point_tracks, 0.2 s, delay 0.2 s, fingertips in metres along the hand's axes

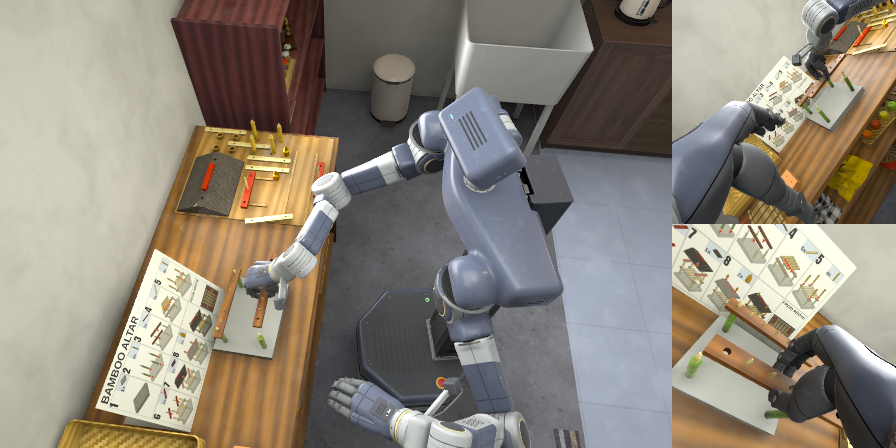R -201 193 1263, 1 52 85, -99 -13 9, 18, tips 15 30 124, 24 63 125, 7 63 125, -10 42 56, -22 42 51. L 57 363 928, -19 40 90, 80 59 -9, 96, tips 15 12 123, 21 -106 124, 4 -106 125, -13 -107 122, -28 -104 102. Base. Camera 1374, 0 -53 -85
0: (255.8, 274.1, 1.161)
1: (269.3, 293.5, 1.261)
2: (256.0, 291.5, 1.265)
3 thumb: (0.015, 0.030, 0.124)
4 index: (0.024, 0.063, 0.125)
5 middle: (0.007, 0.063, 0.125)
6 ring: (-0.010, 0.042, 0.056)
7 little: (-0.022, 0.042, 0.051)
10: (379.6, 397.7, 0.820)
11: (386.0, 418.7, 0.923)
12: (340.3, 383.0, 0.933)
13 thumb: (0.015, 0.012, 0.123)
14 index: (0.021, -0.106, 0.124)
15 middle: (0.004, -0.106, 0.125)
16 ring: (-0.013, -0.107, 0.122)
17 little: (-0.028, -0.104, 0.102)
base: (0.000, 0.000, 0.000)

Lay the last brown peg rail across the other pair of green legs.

0: (255.1, 286.6, 1.167)
1: (265.9, 304.7, 1.268)
2: (257.7, 303.4, 1.271)
3 thumb: (0.018, 0.056, 0.114)
4 index: (0.022, 0.049, 0.121)
5 middle: (0.006, 0.052, 0.120)
6 ring: (-0.010, 0.042, 0.057)
7 little: (-0.021, 0.042, 0.051)
10: (379.6, 397.4, 0.820)
11: (386.0, 418.5, 0.923)
12: (340.2, 382.7, 0.933)
